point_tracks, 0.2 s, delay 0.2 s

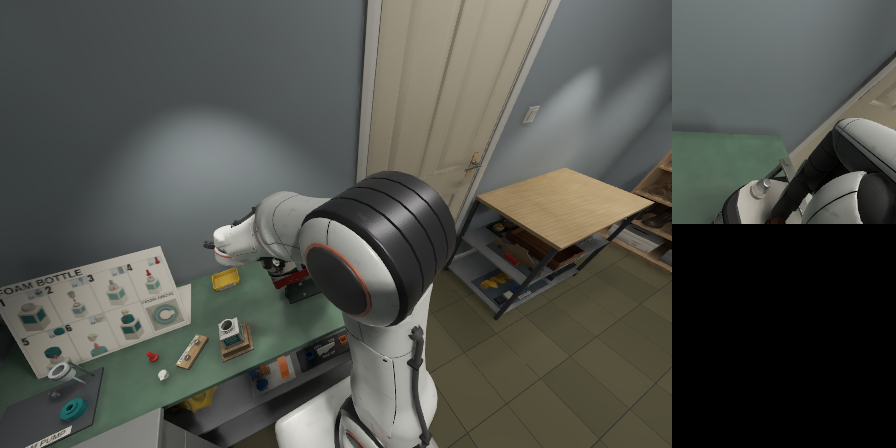R -186 142 794, 3 73 68, 33 -65 68, 1, tips 21 50 176, 23 80 178, 9 64 89, -15 60 80, -31 60 72. Base. Camera 835, 0 -76 -65
0: (271.6, 241.0, 0.712)
1: (277.7, 267.8, 0.787)
2: (280.8, 262.9, 0.801)
3: (0.021, 0.050, 0.176)
4: (0.023, 0.080, 0.178)
5: (0.009, 0.064, 0.089)
6: (-0.015, 0.060, 0.080)
7: (-0.031, 0.060, 0.072)
base: (0.000, 0.000, 0.000)

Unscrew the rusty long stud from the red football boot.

0: (272.0, 240.5, 0.711)
1: (278.5, 267.6, 0.785)
2: (280.0, 262.6, 0.800)
3: (0.021, 0.049, 0.176)
4: (0.023, 0.082, 0.179)
5: (0.009, 0.064, 0.088)
6: (-0.015, 0.059, 0.080)
